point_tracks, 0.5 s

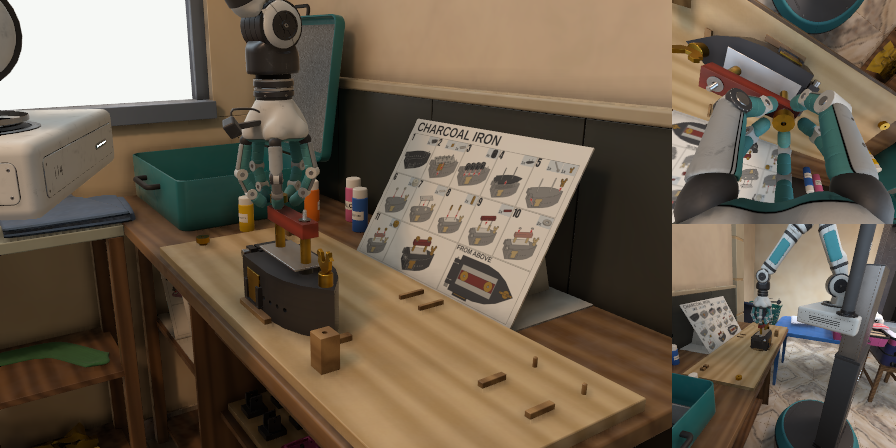R -90 -43 972, 1 96 28, -7 -28 96, 36, tips 0 -26 146, 25 -8 147, 15 21 147, -15 21 147, -25 -8 146. Base. Camera 428, -1 -96 -29
0: (274.0, 117.0, 0.938)
1: (276.8, 199.4, 0.945)
2: (277.5, 190.8, 0.999)
3: (0.000, -0.026, 0.146)
4: (0.025, -0.008, 0.147)
5: (0.015, 0.021, 0.147)
6: (-0.015, 0.021, 0.147)
7: (-0.025, -0.008, 0.146)
base: (0.000, 0.000, 0.000)

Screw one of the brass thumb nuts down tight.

0: (274.3, 116.8, 0.938)
1: (293.3, 196.6, 0.960)
2: (262.2, 193.1, 0.984)
4: (0.025, -0.008, 0.146)
6: (-0.015, 0.021, 0.146)
